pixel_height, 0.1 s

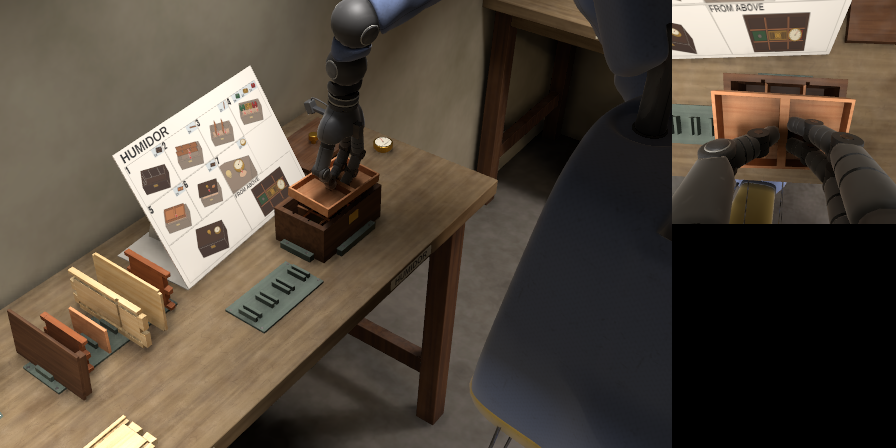R -1 1037 1475, -8 100 4, 62 2 79, 6, tips 0 -16 176, 15 13 178, -15 12 178. Base. Camera 1175, 0 62 79, 100 0 0

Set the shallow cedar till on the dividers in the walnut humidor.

R335179130500500500494t500516493i500486494m500486494 B500500500
